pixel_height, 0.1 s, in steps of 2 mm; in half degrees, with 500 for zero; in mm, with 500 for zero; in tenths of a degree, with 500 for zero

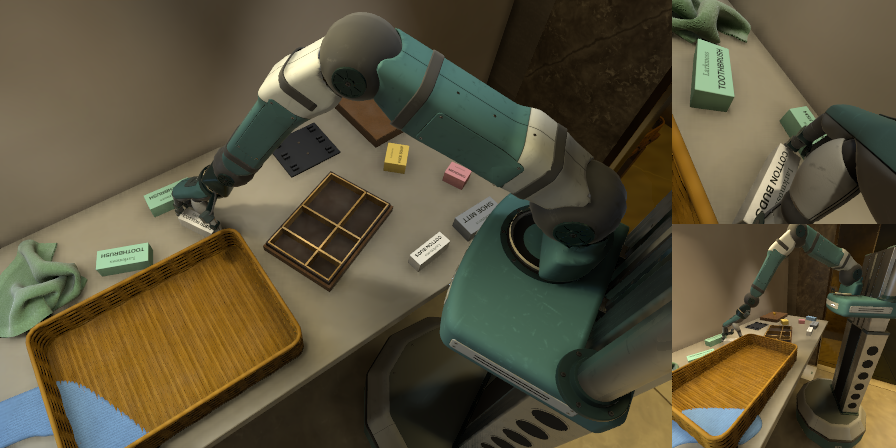R -297 850 565, -6 99 -11, -88 0 48, 61, tips 14 -7 124, 15 96 127, 6 43 67. Base. Camera 1704, 0 84 55, 100 0 0

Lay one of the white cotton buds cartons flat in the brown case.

R196218428487520509485t501505501i500500500m500500500 B500500500
